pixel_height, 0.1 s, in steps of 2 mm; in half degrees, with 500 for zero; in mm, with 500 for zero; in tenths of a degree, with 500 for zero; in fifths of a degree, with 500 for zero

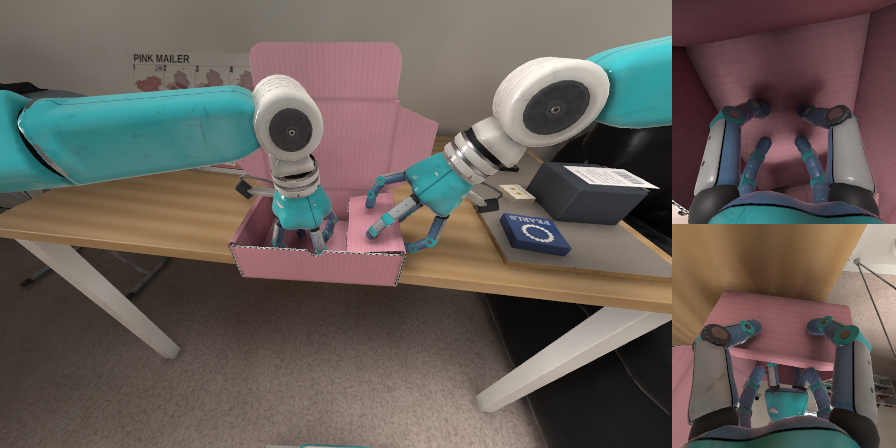R 83 226 272, -52 84 16, -64 -26 -72, 73, tips 0 -41 123, 41 0 123, 0 46 123, -42 0 123. L -48 278 279, 3 99 12, -52 -8 85, 45, tips 0 28 123, 29 0 123, 0 -30 123, -27 0 123. Base. Head 2 40. Camera 1036, 0 64 77, 100 0 0

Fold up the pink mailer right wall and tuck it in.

R386228399502503482443t500525492i464500487m500460487r536500488 L307248374500500500511t500500500i510500503m500489503r500500500
